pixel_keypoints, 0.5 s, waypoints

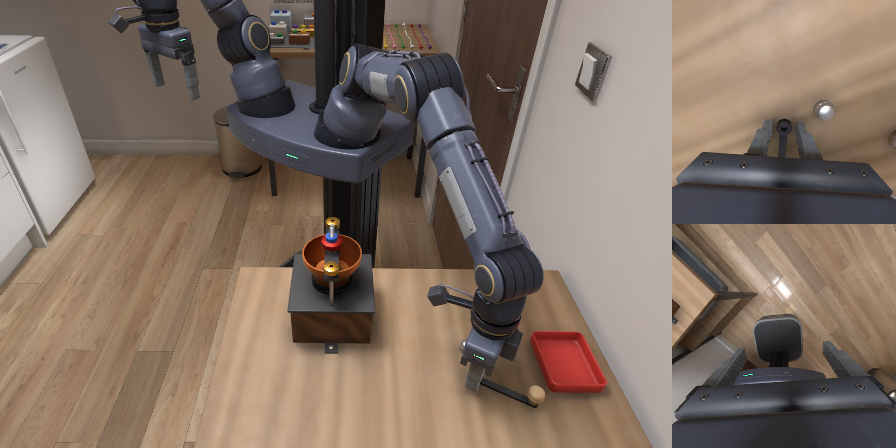R -341 -293 997, 0 80 61, -79 -37 49, 110. L 232 245 772, -1 79 61, 51 -52 69, 34. Base. Camera 1500, 0 -80 -61

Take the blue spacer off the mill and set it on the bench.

R328206500360305500322284500 L630522414625601416606625426 B500500500
